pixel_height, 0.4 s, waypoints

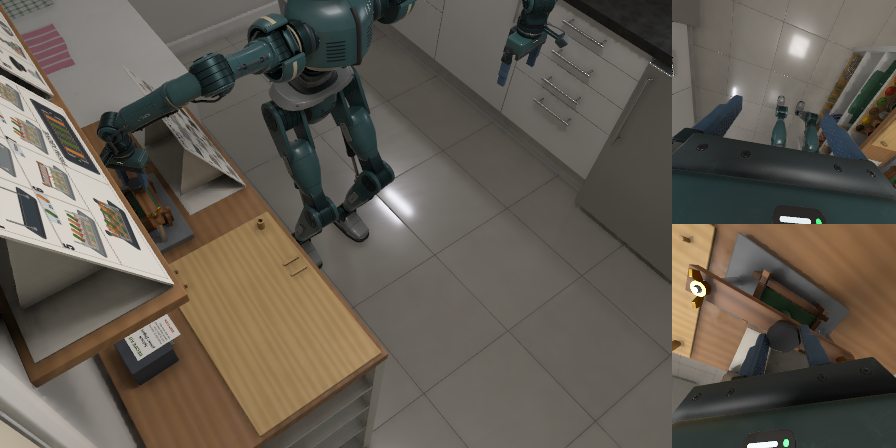R -539 1237 1034, 0 100 0, -98 0 20, 45. L 481 1011 1232, 0 100 0, -76 0 -65, 110. Base. Camera 1403, 1 81 59, 100 -1 0

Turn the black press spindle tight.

R134181166500611500492 L516070391 B501500500
